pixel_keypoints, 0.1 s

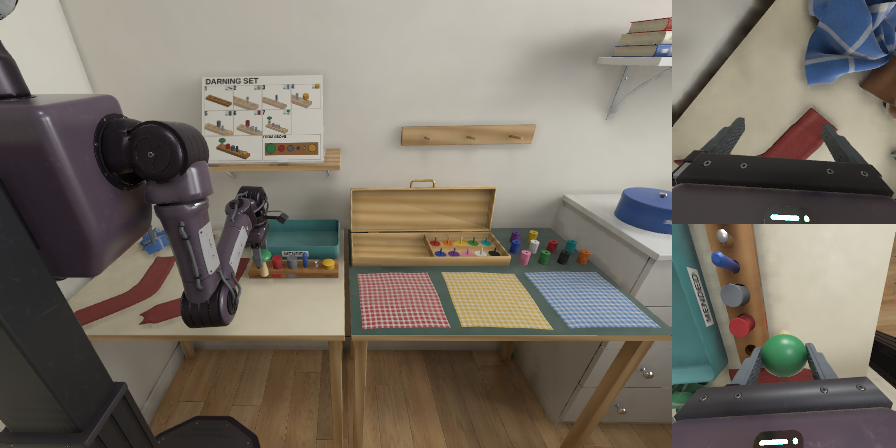R -239 106 994, 2 88 48, -2 48 -88, 60. L -734 84 1126, 2 88 48, 75 -33 57, 110. Base. Camera 1482, -2 -88 -48

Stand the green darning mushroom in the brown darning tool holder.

R417492522425531516420549526 L288489500319523500279543500 B500500500
